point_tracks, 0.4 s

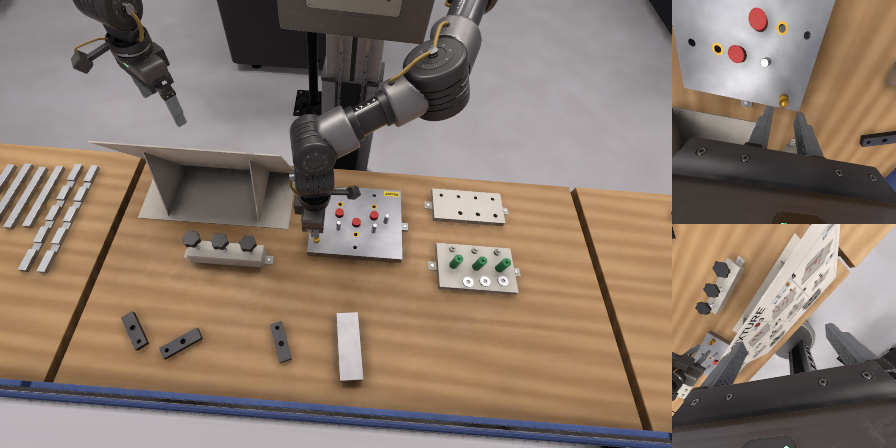R -361 -248 721, -3 48 88, -74 -60 30, 110. L -50 6 854, -3 48 88, -7 87 -48, 30. Base. Camera 857, 3 -48 -88
0: (133.9, 50.9, 0.616)
1: (180.4, 119.7, 0.701)
2: (143.5, 88.7, 0.740)
10: (313.8, 198.9, 0.749)
11: (313.8, 234.3, 0.842)
12: (315.9, 216.6, 0.866)
base: (0.000, 0.000, 0.000)

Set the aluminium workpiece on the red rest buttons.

0: (133.9, 50.8, 0.615)
1: (180.4, 119.7, 0.701)
2: (143.5, 88.7, 0.740)
10: (313.9, 199.1, 0.749)
11: (313.8, 234.4, 0.843)
12: (315.9, 216.7, 0.867)
base: (0.008, 0.000, -0.005)
